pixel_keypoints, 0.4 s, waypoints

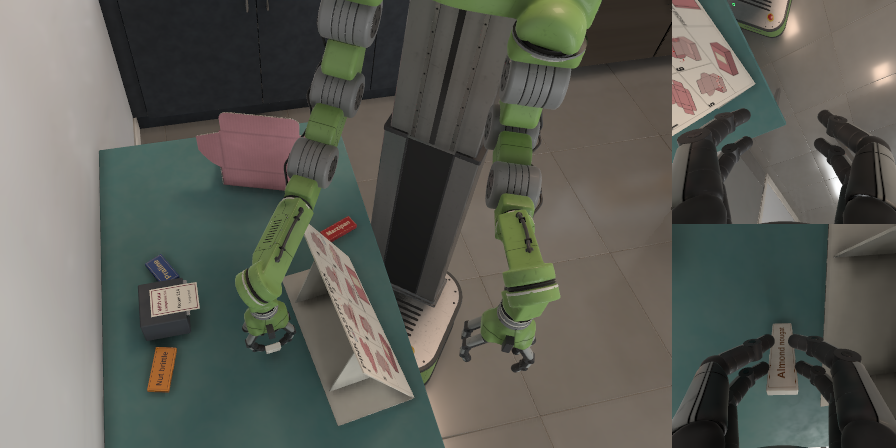R -150 260 1454, 1 55 83, 95 -26 16, 14, tips 19 -17 145, 18 13 144, -18 21 147, -18 -26 146. L 300 248 1210, -5 60 80, 98 20 -9, 75, tips 19 45 147, 18 -46 147, -18 -46 147, -18 46 147. Base. Camera 1428, 4 -60 -80

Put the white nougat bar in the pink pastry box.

R428632497429668498440663498t500500500i500500500m500490497r500509497 L671648500680700500628684500t500500500m500500500r500500500 B500500500
